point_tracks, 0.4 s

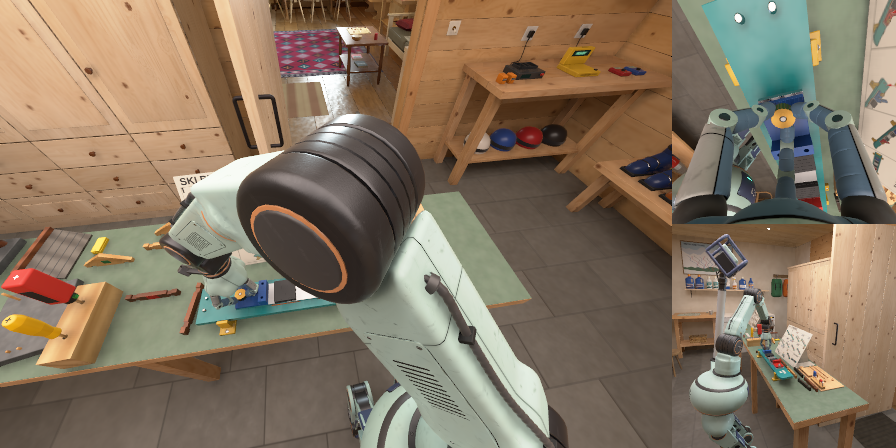R -247 180 606, 0 61 79, 58 -64 50, 20, tips 0 -19 146, 15 9 146, -12 12 146. Base. Head -9 52. Camera 678, 0 -62 -78
0: (221.8, 271.8, 0.511)
1: (233.4, 298.7, 0.596)
2: (245.4, 286.6, 0.616)
3: (0.000, -0.019, 0.146)
4: (0.015, 0.009, 0.146)
5: (-0.012, 0.012, 0.146)
base: (0.000, 0.000, 0.000)
head: (-0.150, 0.901)

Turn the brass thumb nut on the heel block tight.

0: (221.3, 271.8, 0.509)
1: (235.1, 296.3, 0.598)
2: (243.1, 289.2, 0.609)
3: (0.001, 0.003, 0.134)
4: (-0.015, 0.000, 0.127)
5: (0.004, -0.019, 0.126)
